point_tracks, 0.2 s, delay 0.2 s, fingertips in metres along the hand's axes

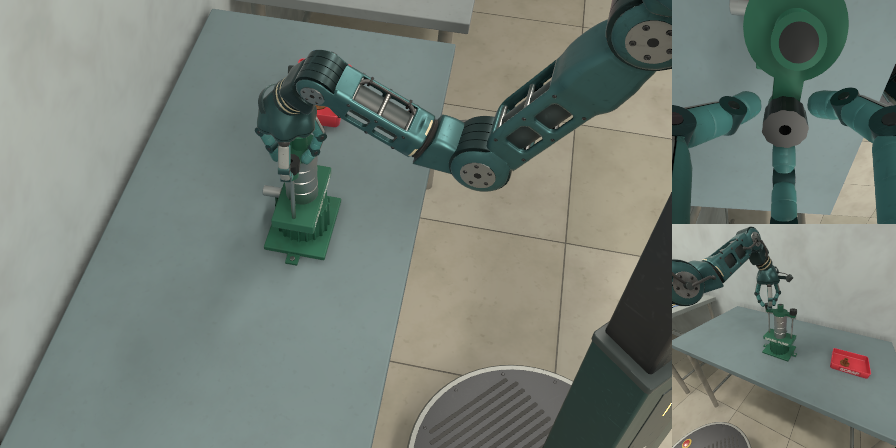R -78 -106 1479, 0 61 79, 81 47 -36, 38, tips 0 -28 153, 25 14 153, -23 13 153. Base. Camera 1363, 0 -61 -79
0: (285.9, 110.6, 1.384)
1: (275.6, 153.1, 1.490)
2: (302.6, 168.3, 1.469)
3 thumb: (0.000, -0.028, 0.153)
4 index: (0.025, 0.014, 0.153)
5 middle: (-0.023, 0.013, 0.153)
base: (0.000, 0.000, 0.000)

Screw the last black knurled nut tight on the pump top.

0: (286.5, 110.9, 1.385)
1: (285.0, 155.2, 1.488)
2: (294.3, 166.8, 1.472)
3 thumb: (0.000, -0.005, 0.143)
4 index: (-0.002, -0.002, 0.138)
5 middle: (0.004, -0.002, 0.138)
